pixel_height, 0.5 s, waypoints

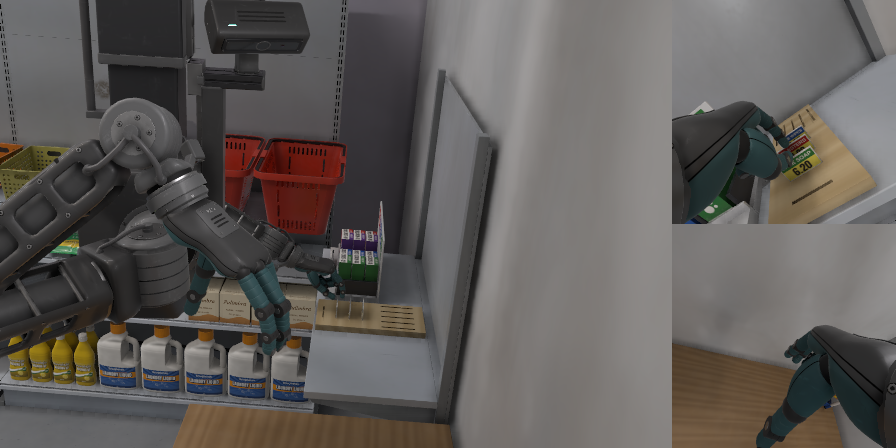R -85 389 648, 1 100 0, 90 -1 -43, 96, tips 15 -12 123, 21 106 124, 4 106 125, -13 107 122. L 48 888 1633, 39 92 -1, -92 39 4, 0, tips 20 -52 120, 21 -77 126, 5 -36 72, -9 -32 67. Base. Camera 953, 3 38 92, 100 -7 0

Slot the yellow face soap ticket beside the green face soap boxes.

L331301046t500499500i500499500m500499500r500499499
